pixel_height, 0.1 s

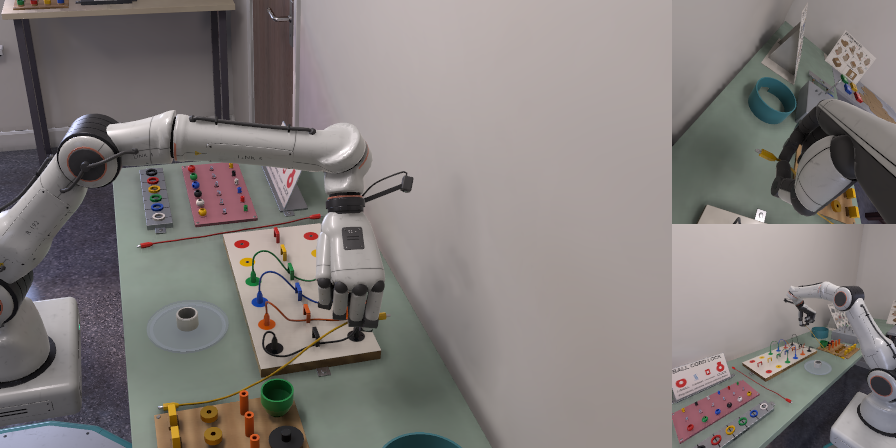R 75 852 1043, 0 100 0, 14 0 -99, 0, tips 25 57 155, 27 74 157, 9 61 97, -14 57 86, -30 56 78. Base. Camera 1002, 2 53 85, 100 -4 0

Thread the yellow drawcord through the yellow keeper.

R345298201500498501500t500510495i501491495m500500496r500501496l500501497 B500500500
